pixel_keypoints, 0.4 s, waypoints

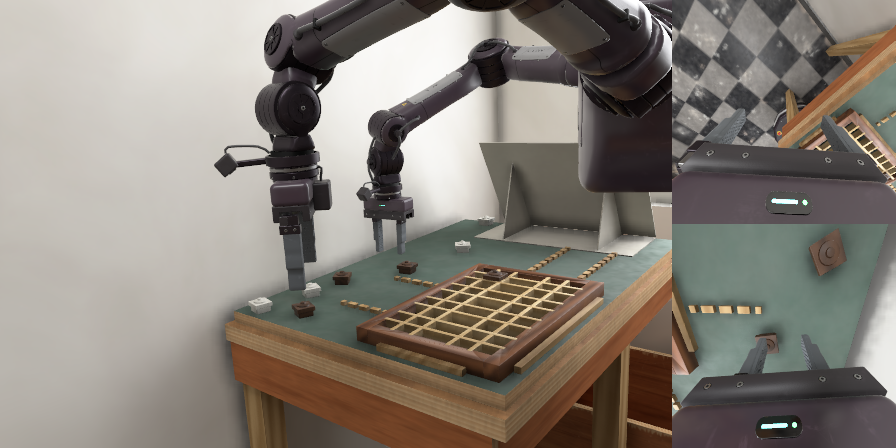R 129 56 1408, 7 97 22, -80 -8 59, 49. L -44 57 794, 8 97 22, 8 -23 97, 110. Base. Camera 462, -8 -97 -22

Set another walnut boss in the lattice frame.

R566460498582536499557532498 L458428501472541501460583501 B500500500
